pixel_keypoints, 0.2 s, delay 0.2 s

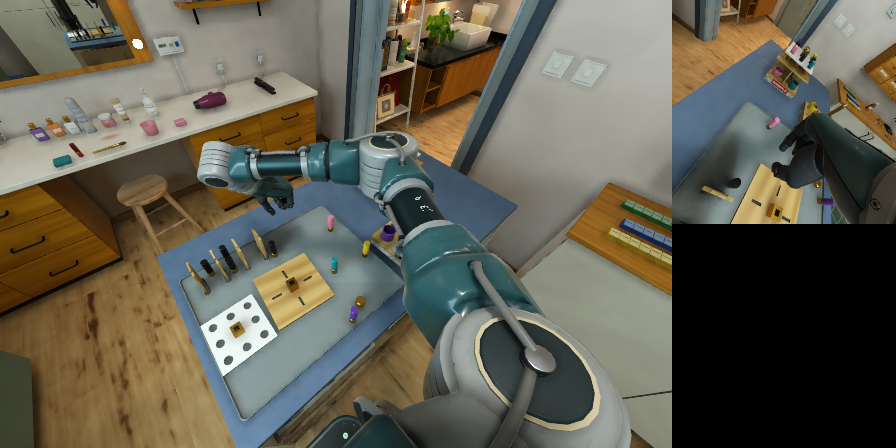R -157 -43 691, -3 65 76, 80 -44 41, 9, tips 15 29 124, 15 64 126, 6 43 75, -10 40 66, -21 39 59. Base. Head -39 48. Camera 715, 2 -65 -76

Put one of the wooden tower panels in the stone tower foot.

R407444546414493544422489539t500500499i500500500m500500499r500500500l500500500 B500500500
